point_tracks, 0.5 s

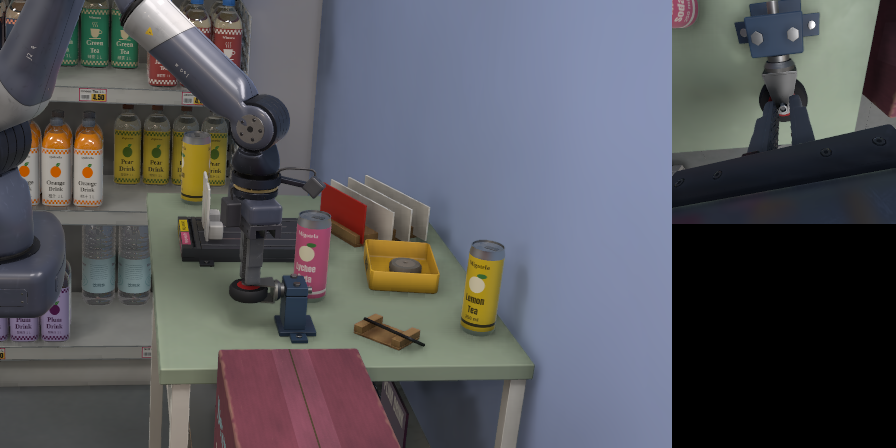R -124 71 1617, -9 94 34, 37 34 -87, 15. Base. Camera 712, 8 -94 -34
0: (254.1, 193.2, 1.577)
1: (245.4, 267.3, 1.632)
2: (252.7, 276.6, 1.602)
base: (0.000, 0.000, 0.000)

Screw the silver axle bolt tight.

0: (253.9, 193.2, 1.577)
1: (237.3, 270.6, 1.618)
2: (261.4, 273.0, 1.617)
